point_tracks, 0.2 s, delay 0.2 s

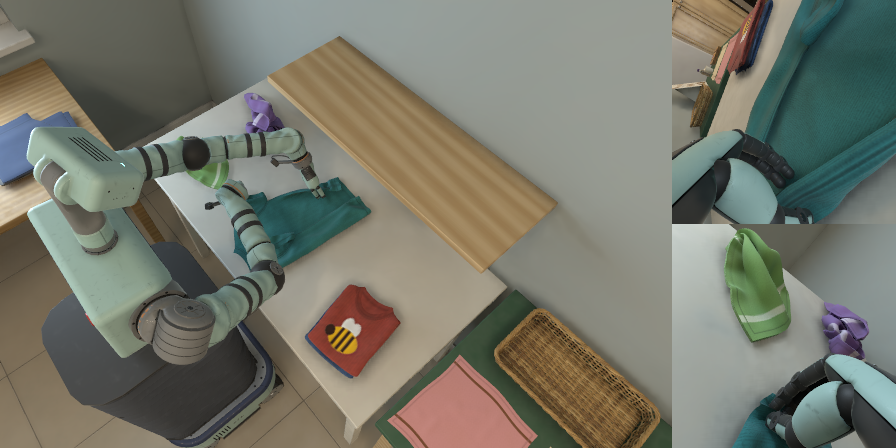R -312 -74 1515, -1 51 86, -4 -86 51, 0, tips 14 35 102, 17 47 104, 4 45 103. L -64 -110 1528, 21 33 92, -49 -78 39, 30, tips 12 -18 105, 18 -60 105, 4 -61 105. Base. Camera 1276, 0 -51 -86
0: (232.5, 178.4, 1.412)
1: (239.0, 202.9, 1.510)
2: (239.4, 197.7, 1.520)
3: (0.014, 0.035, 0.102)
4: (0.017, 0.047, 0.104)
5: (0.004, 0.045, 0.103)
10: (305.6, 174.0, 1.417)
11: (311.8, 183.7, 1.538)
12: (319.1, 195.3, 1.518)
13: (0.012, -0.018, 0.105)
14: (0.018, -0.060, 0.105)
15: (0.004, -0.061, 0.105)
base: (0.000, 0.000, 0.000)

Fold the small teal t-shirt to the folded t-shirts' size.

0: (232.7, 179.1, 1.415)
1: (239.2, 203.6, 1.513)
2: (239.6, 198.5, 1.523)
3: (0.018, 0.064, 0.085)
4: (0.016, 0.025, 0.093)
5: (0.004, 0.036, 0.099)
10: (305.7, 174.0, 1.418)
11: (312.0, 184.0, 1.538)
12: (319.0, 195.1, 1.519)
13: (0.012, -0.021, 0.104)
14: (0.018, -0.058, 0.105)
15: (0.004, -0.058, 0.105)
